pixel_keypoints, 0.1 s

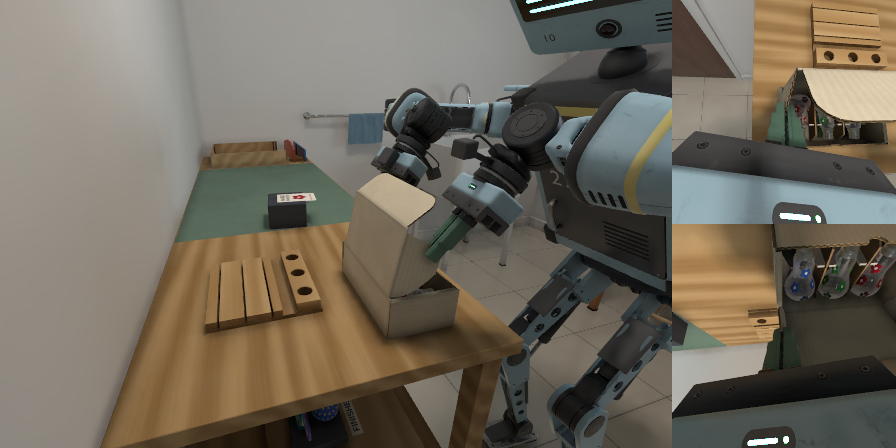R 76 -41 687, -55 83 5, 48 37 -80, 2. L 146 41 489, -61 76 21, -10 -34 93, 2. Base. Camera 375, 0 -93 -38

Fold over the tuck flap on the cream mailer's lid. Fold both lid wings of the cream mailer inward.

R575407492536471502542478492 L651453542592536523601548517 B500500500
